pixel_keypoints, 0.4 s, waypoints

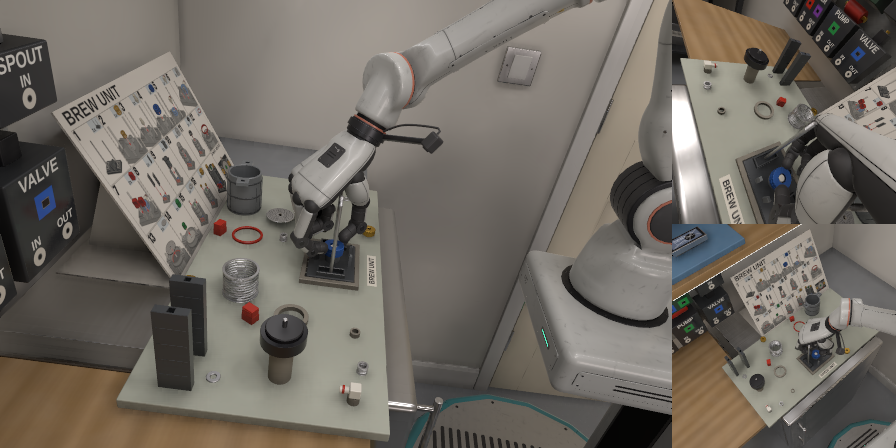R -8 41 802, 1 82 58, -85 31 -42, 14, tips 21 40 155, 26 87 157, 9 64 99, -14 59 88, -31 58 79. Base. Camera 1342, 12 -85 -51

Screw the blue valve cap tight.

R493444499505529501485541498t499496499i502505500m500500500r500500500l500500499 B500500500
